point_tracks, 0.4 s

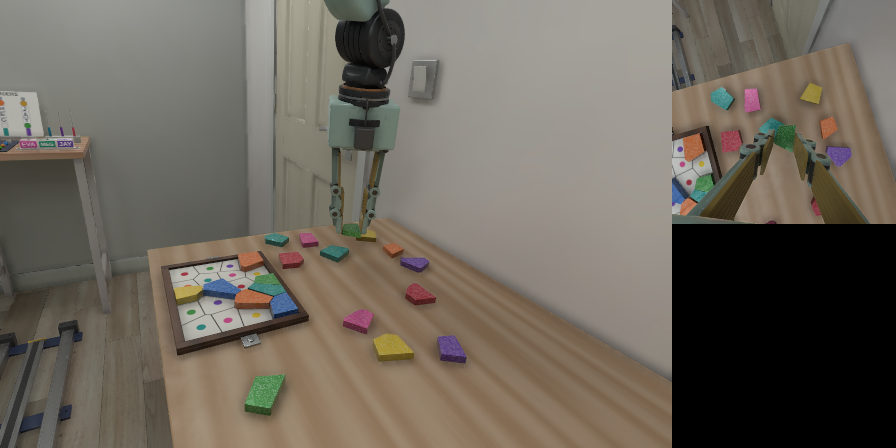R 32 -8 752, -7 88 48, 100 3 8, 38. Camera 356, 7 -93 -37
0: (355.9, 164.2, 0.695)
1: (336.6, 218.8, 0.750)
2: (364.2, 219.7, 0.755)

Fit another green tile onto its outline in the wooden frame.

0: (337.4, 164.3, 0.681)
1: (317.5, 221.4, 0.727)
2: (342.8, 219.6, 0.747)
